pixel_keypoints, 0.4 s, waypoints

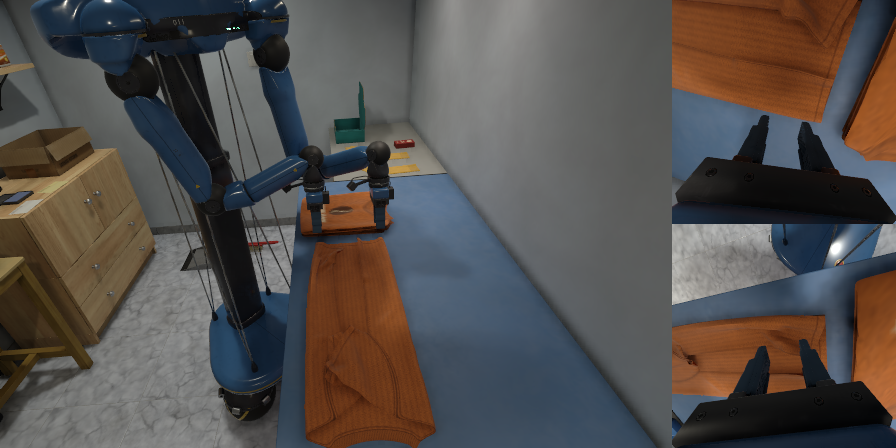R -61 7 1146, 6 93 36, -3 -36 93, 43. L 142 -7 1146, 6 93 36, -3 -36 93, 42. Base. Camera 1528, -6 -84 -54

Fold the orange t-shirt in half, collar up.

R481481545484533563485519556 L542475547541512558543527565 B500500500
